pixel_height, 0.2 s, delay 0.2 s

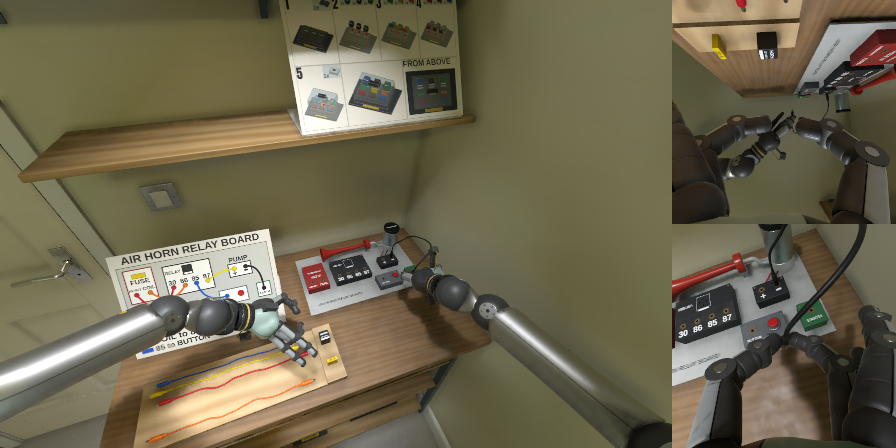R 240 663 552, -12 62 77, 99 9 8, 4, tips 0 -11 144, 23 78 145, 0 11 146, -23 79 145. L -91 649 390, 73 60 34, -32 -14 94, 21, tips 0 20 129, 23 -103 129, 0 -19 131, -23 -101 131. Base. Camera 792, 0 64 77, 100 0 0

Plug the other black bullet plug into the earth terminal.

R416262111496512487496t500518491i500500500m500470482r500500500 L263332132489499516499t500500500i500500500m500500500r500497497 B500500500
